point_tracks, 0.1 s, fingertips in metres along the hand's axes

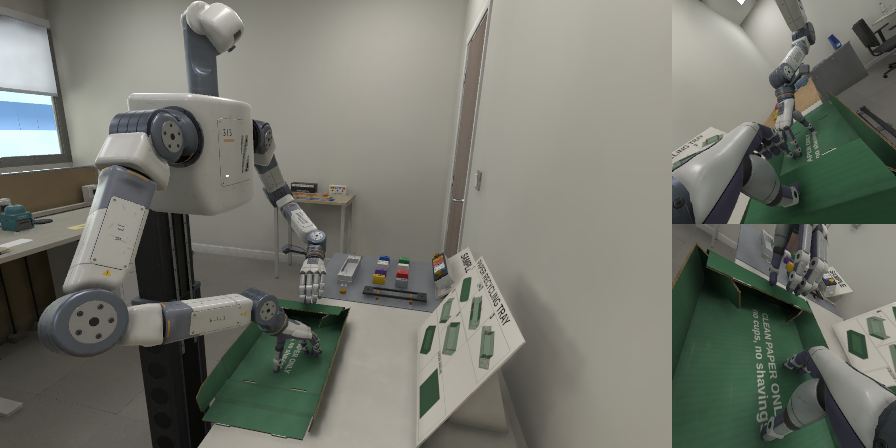R -112 349 894, -1 97 26, 71 -17 68, 92, tips 14 -5 125, 21 97 127, 3 107 124, -13 102 122, -28 102 104. L -90 230 1041, -3 97 -24, 1 24 97, 52, tips 15 -17 124, 21 -84 125, 4 -84 125, -13 -84 122, -27 -87 109. Base. Camera 588, 3 -97 -26
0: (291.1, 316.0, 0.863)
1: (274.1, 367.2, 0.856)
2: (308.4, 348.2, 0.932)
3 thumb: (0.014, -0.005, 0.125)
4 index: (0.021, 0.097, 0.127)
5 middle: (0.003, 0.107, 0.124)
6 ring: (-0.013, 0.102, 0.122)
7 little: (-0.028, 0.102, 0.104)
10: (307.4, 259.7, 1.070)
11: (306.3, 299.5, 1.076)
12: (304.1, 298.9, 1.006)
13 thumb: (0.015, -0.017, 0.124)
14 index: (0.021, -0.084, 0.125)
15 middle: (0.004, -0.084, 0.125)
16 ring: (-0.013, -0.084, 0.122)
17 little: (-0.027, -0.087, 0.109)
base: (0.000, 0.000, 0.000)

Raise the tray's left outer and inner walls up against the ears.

0: (291.4, 320.5, 0.865)
1: (275.8, 370.2, 0.862)
2: (305.5, 354.2, 0.929)
3 thumb: (0.015, 0.009, 0.127)
4 index: (0.021, 0.093, 0.128)
5 middle: (0.004, 0.100, 0.126)
6 ring: (-0.012, 0.102, 0.122)
10: (308.1, 262.5, 1.077)
11: (307.5, 302.0, 1.101)
12: (304.3, 301.5, 0.997)
13 thumb: (0.014, 0.018, 0.120)
15 middle: (0.004, -0.083, 0.125)
17 little: (-0.028, -0.086, 0.109)
